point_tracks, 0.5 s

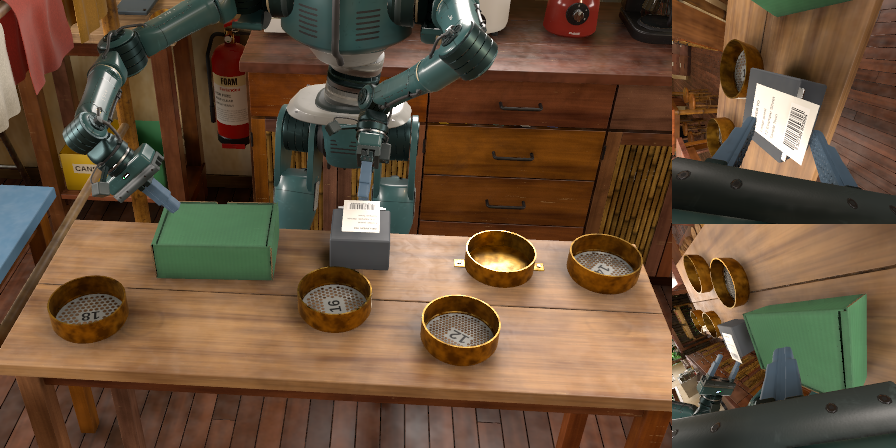R -314 -37 1519, 67 61 42, -74 54 40, 0. L 57 -59 1650, -13 98 -16, 4 17 99, 65. Base. Camera 1010, 1 -81 -58
0: (122.4, 163.6, 1.469)
1: (174.8, 201.0, 1.515)
2: (167.9, 206.7, 1.523)
10: (369.5, 139.2, 1.670)
11: (362.5, 198.5, 1.692)
12: (362.2, 190.3, 1.609)
base: (0.000, 0.000, 0.000)

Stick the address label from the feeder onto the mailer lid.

0: (122.3, 163.5, 1.469)
1: (174.7, 200.9, 1.515)
2: (167.9, 206.6, 1.523)
10: (369.0, 139.3, 1.669)
11: (362.1, 195.8, 1.662)
12: (362.1, 193.5, 1.639)
